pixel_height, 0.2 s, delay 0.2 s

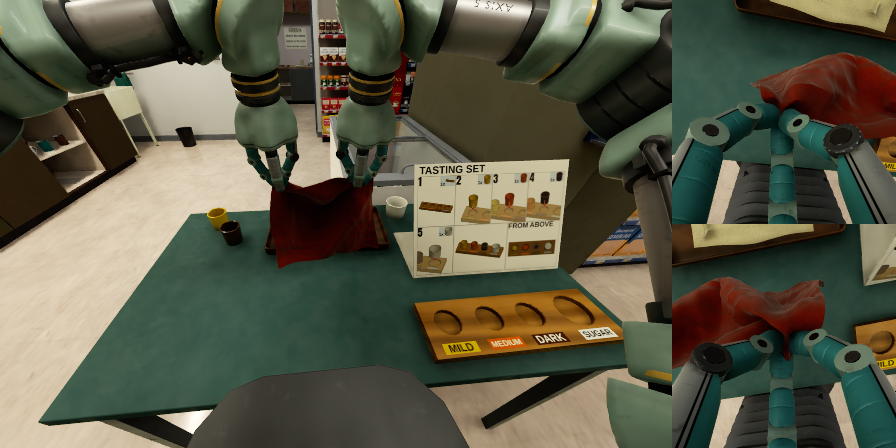R 44 197 391, -1 97 25, 80 16 -58, 0, tips 0 -9 147, 8 6 148, -5 1 147. L -105 198 383, -1 97 24, 73 -15 67, 0, tips 0 4 148, 11 -6 147, -6 -5 148. Base. Head -5 38. Camera 523, 0 62 79, 100 0 0

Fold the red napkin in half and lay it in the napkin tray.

R358185304t500510495i487492492m512495493 L281187304501500500500t500488494i485508492m514510491 B500500500
